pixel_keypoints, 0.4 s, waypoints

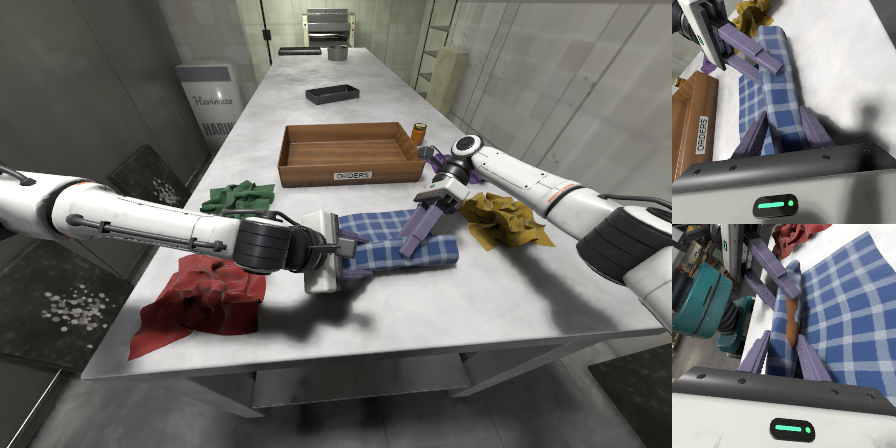R 146 54 497, -58 82 0, -6 -4 100, 49. L 60 72 486, 58 18 79, 8 96 -27, 57. Base. Head 0 45. Camera 431, 0 -71 -71

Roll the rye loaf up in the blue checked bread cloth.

R599462481575534454560524511 L493543498528576497525527495 B500500500 E499500
